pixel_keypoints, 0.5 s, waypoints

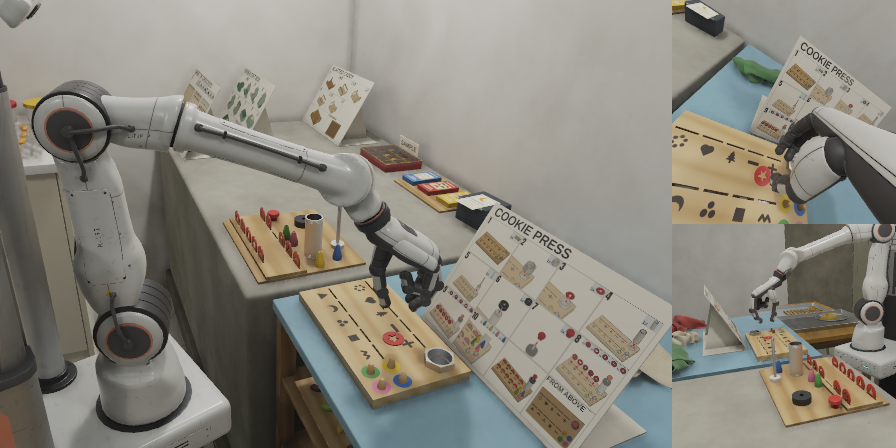R 123 146 1045, -8 89 44, 98 -1 20, 33, tips 21 40 176, 34 94 178, 9 93 178, -14 57 93, -31 55 84. Base. Camera 1520, 6 -90 -44

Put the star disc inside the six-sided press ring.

R562583534546660533568658531t500500500i500499500m500499500r500500500l500500500 B500500500
